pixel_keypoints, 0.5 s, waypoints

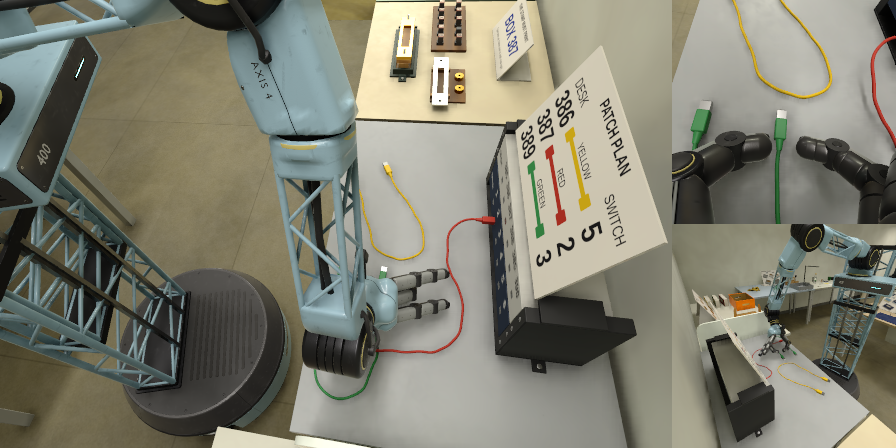R 93 118 804, 32 -18 93, 95 5 -32, 22, tips 0 -24 158, 30 122 160, 0 22 160, -30 125 157. Camera 1625, -9 -54 -83

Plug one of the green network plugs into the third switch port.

R529615534535583529554586529t500500500i500503497m500501500r500500500
